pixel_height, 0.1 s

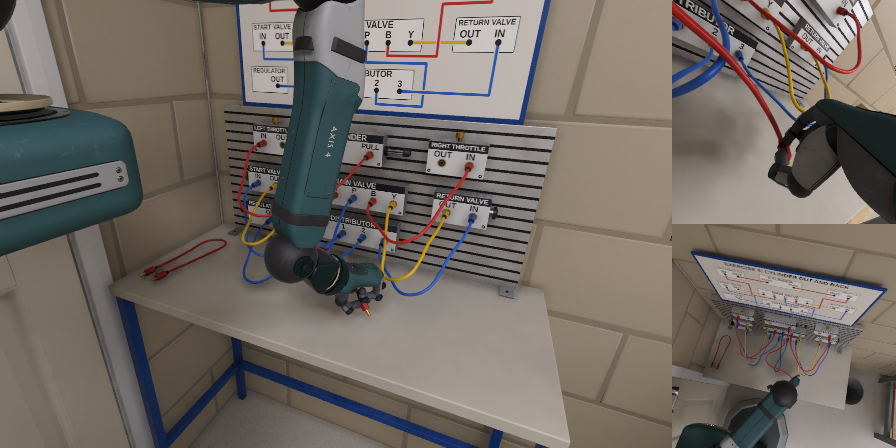R 63 415 569, 15 96 25, 87 -25 44, 1, tips 18 35 105, 19 58 108, 7 44 64. Camera 466, 1 39 92, 100 -2 0

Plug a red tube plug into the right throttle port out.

R362294079487488495499t502516491i504483488m500501499
